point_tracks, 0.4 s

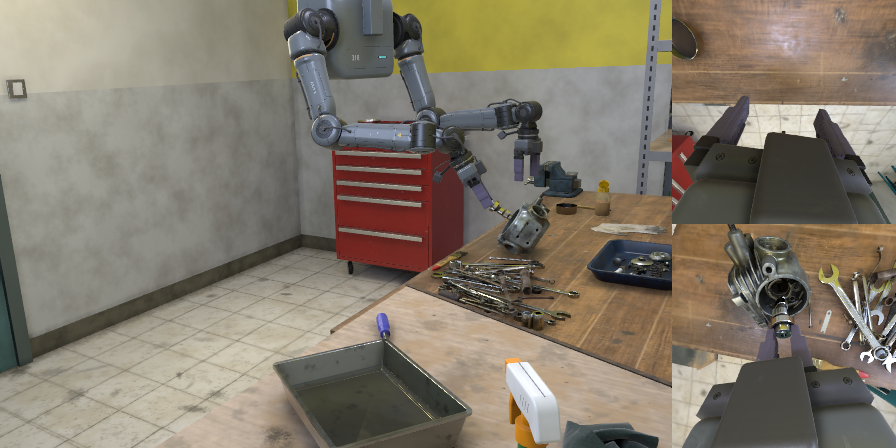R 430 -62 1766, 54 84 8, -26 25 -93, 22. L 637 -163 2074, 4 97 24, -70 20 -69, 94. Base. Camera 1317, -4 -97 -24
0: (464.4, 165.3, 1.757)
1: (486.6, 199.5, 1.785)
2: (486.1, 202.7, 1.747)
10: (526.8, 138.2, 2.045)
11: (517.2, 176.8, 2.035)
12: (533.8, 171.7, 2.114)
base: (0.000, 0.000, 0.000)

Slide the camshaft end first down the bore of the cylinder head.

0: (473.0, 171.9, 1.755)
1: (496.1, 206.3, 1.772)
2: (496.0, 207.9, 1.753)
10: (526.9, 138.2, 2.045)
11: (517.2, 176.8, 2.035)
12: (533.9, 171.7, 2.113)
